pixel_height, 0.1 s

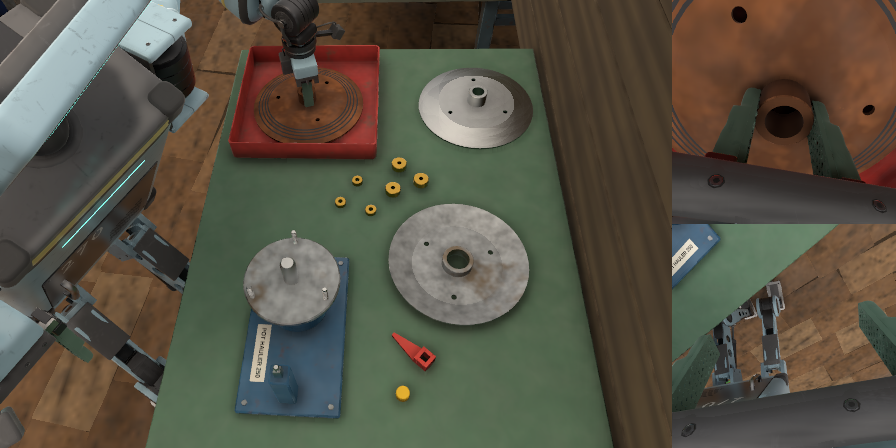R -328 527 144, 0 100 0, -49 0 -87, 110. L -114 841 901, 0 100 0, 23 -1 -97, 37. Base. Camera 882, -5 84 55, 100 6 0

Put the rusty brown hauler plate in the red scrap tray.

R034403355500500500500 L305093041500500500465 B500500500
